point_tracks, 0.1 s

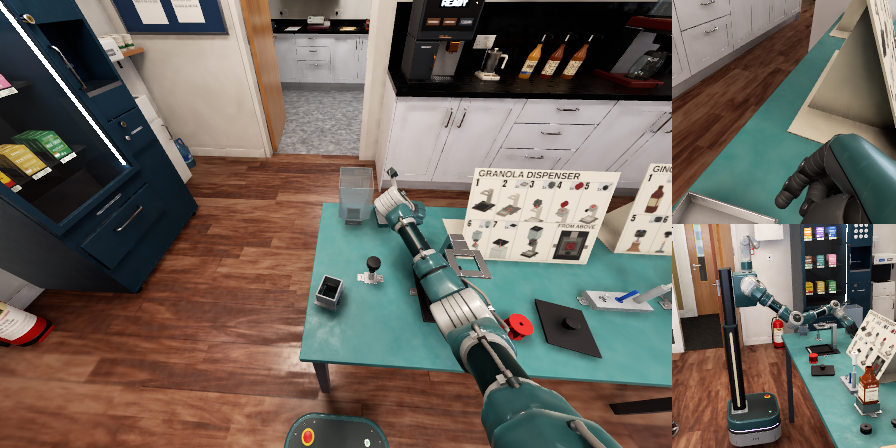R 253 -36 815, -1 20 98, 100 -3 2, 9, tips 15 29 124, 15 64 125, 6 44 75, -10 40 66, -22 39 60. Base. Camera 642, 0 -69 -73
0: (416.6, 203.5, 0.698)
1: (400.4, 213.2, 0.815)
2: (408.4, 212.9, 0.815)
3: (0.015, 0.029, 0.124)
4: (0.015, 0.064, 0.125)
5: (0.006, 0.044, 0.075)
6: (-0.010, 0.040, 0.066)
7: (-0.022, 0.039, 0.060)
base: (0.000, 0.000, 0.000)

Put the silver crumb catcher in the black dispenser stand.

0: (416.6, 203.6, 0.703)
1: (400.4, 213.2, 0.820)
2: (408.5, 212.9, 0.821)
3: (0.016, 0.029, 0.124)
6: (-0.010, 0.041, 0.065)
7: (-0.021, 0.039, 0.059)
